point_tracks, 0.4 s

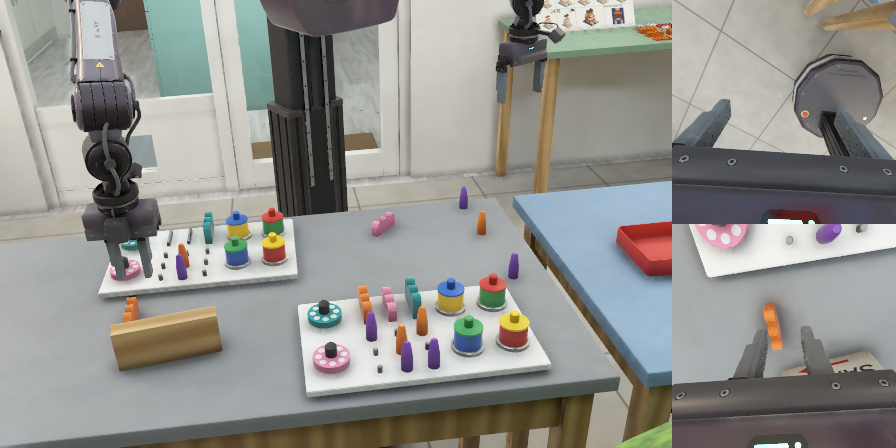R -336 77 1146, 6 88 48, 100 -7 1, 35. L 429 -308 1607, 5 88 47, -82 31 -48, 110. Base. Camera 686, -5 -88 -47
0: (118.1, 205.4, 1.089)
1: (116.9, 270.5, 1.146)
2: (149.7, 268.1, 1.146)
10: (522.5, 39.4, 1.551)
11: (499.0, 97.2, 1.576)
12: (537.6, 85.3, 1.639)
base: (0.000, 0.000, 0.000)

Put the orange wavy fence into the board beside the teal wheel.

0: (108.5, 223.6, 1.084)
1: (106.9, 289.2, 1.138)
2: (140.4, 285.3, 1.143)
10: (522.5, 39.5, 1.551)
11: (499.1, 97.3, 1.576)
12: (537.7, 85.4, 1.638)
